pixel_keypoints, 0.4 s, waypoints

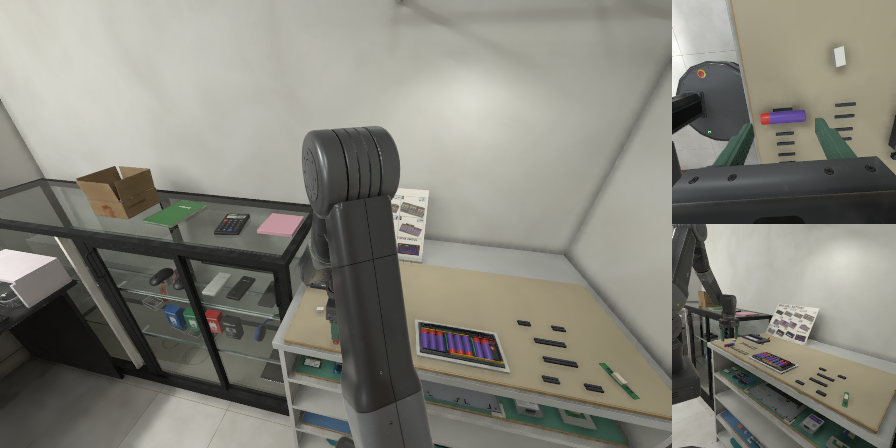R 7 289 775, 0 86 50, 21 -49 84, 77. Base. Camera 1552, 0 -87 -50

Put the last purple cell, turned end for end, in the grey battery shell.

R502611517 B500500500
